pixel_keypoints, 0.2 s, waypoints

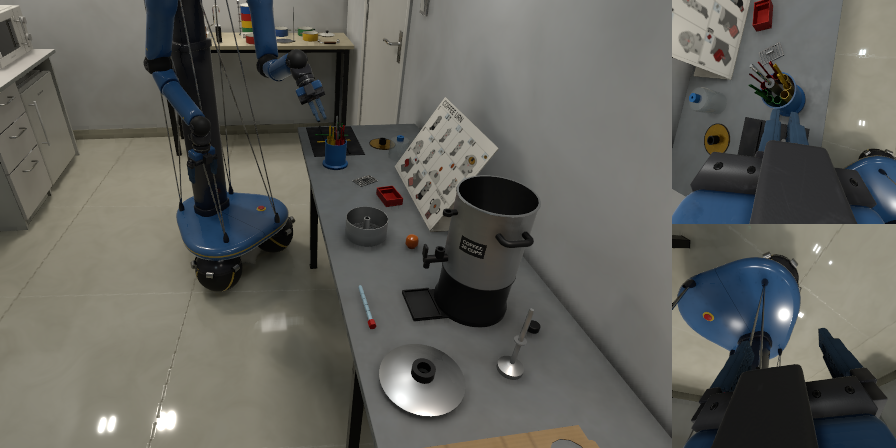R -541 -200 1847, -14 75 64, -65 42 -64, 94. L -55 -388 1648, 39 92 2, -92 39 6, 14. Base. Camera 1520, 3 -83 -56

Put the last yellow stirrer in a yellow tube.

R366388500 L468302510479350523486345517 B500500500
